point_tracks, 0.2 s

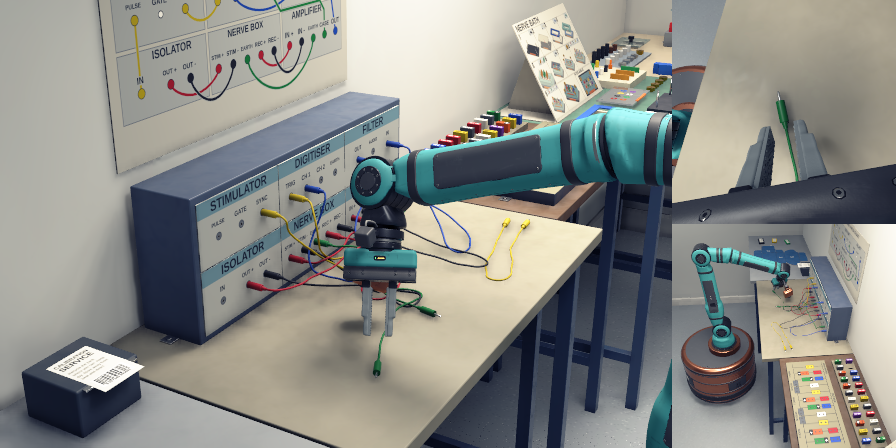R 65 161 1456, -5 99 -13, -99 -3 12, 22. Camera 760, -2 -92 -38
0: (380.1, 250.0, 1.471)
1: (390.6, 328.1, 1.453)
2: (363.5, 326.9, 1.458)

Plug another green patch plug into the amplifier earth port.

0: (379.1, 270.2, 1.465)
1: (390.0, 348.8, 1.447)
2: (362.8, 347.7, 1.451)
